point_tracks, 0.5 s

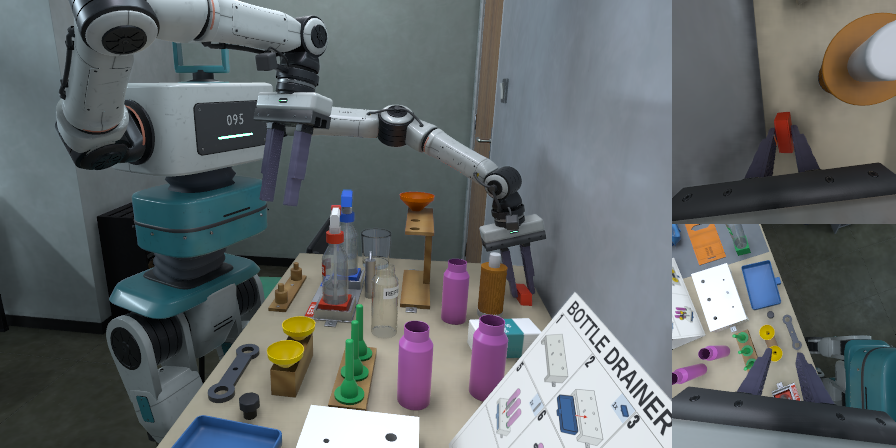R -94 -46 783, -16 98 7, -78 -18 60, 44. L 431 151 1097, 26 93 25, -96 23 15, 27. Base. Camera 483, -1 -96 -28
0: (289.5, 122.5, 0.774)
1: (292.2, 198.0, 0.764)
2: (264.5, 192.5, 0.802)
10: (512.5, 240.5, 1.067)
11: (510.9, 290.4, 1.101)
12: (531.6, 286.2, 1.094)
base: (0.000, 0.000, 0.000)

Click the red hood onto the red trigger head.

0: (288.1, 125.4, 0.722)
1: (291.1, 206.5, 0.711)
2: (261.5, 200.3, 0.750)
10: (509.6, 215.7, 1.051)
11: (510.2, 266.7, 1.085)
12: (526.8, 263.1, 1.079)
